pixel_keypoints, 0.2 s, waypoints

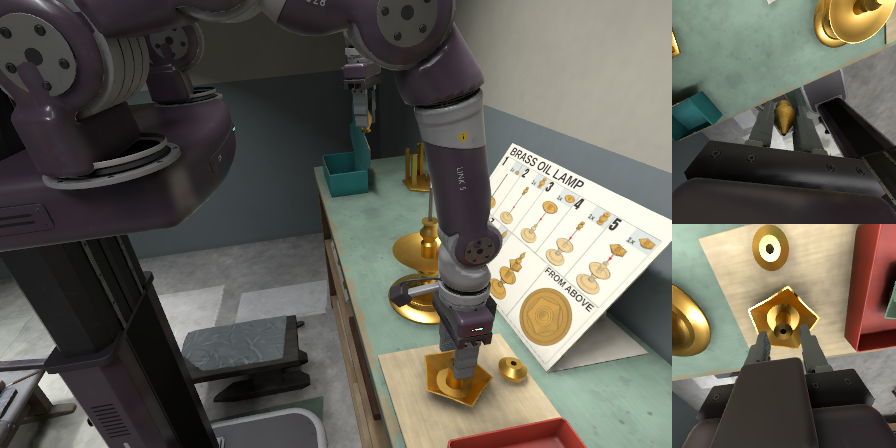R 190 210 573, 9 87 49, 14 47 -87, 44. L 68 -239 829, 9 87 48, -46 47 -76, 29. Base. Camera 553, -8 -87 -49

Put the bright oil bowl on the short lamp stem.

R627628523612688520629737522 L525259501527345514530341487 B500500500
